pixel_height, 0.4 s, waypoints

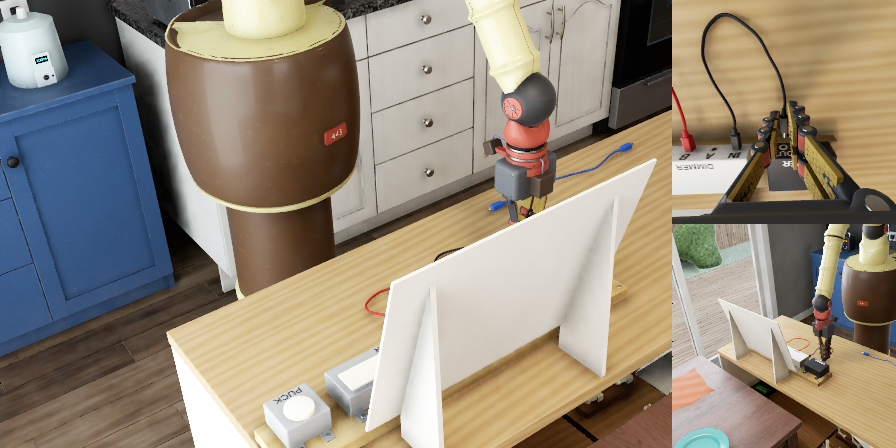R 253 830 1176, 1 100 0, 83 -1 56, 11. Base. Camera 881, -4 54 84, 100 8 0

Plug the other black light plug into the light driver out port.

R524251051499501501489 B500500500
